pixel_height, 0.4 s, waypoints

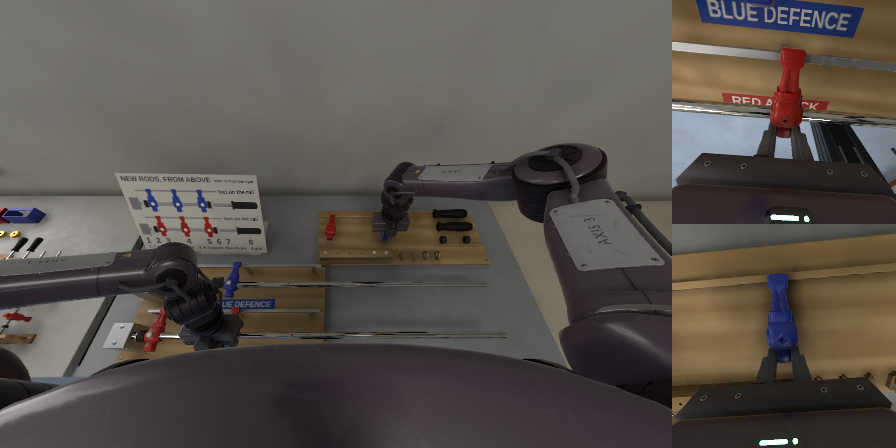R 171 696 411, 0 100 0, 100 0 1, 19. L -265 631 61, 0 96 -28, 100 0 0, 19. Base. Head 0 56. Camera 712, 0 83 56, 100 0 0

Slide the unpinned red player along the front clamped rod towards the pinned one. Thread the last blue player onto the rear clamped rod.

R383236016500500500492 L219347081501500500493 B500500500 E500500
